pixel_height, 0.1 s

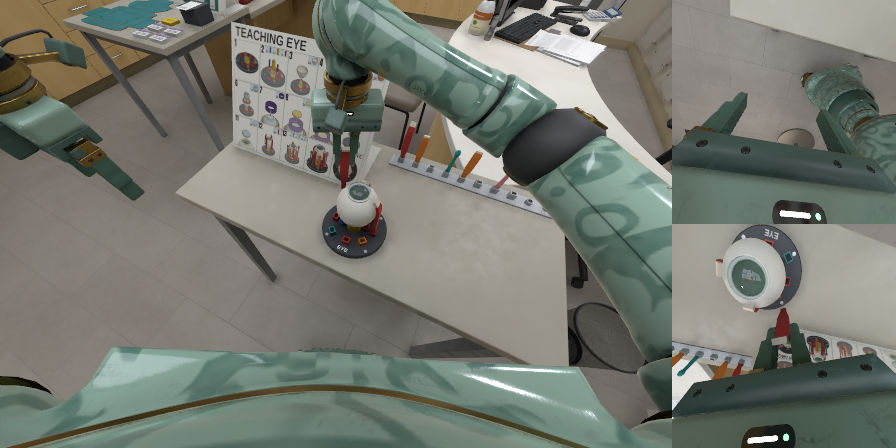R 17 312 344, 0 100 -1, -100 0 -2, 17. L -348 257 237, 0 100 -1, 89 -1 -45, 96. Base. Camera 478, 0 86 52, 100 0 0

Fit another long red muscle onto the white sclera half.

R331160165500451500483 L107177220 B500500500
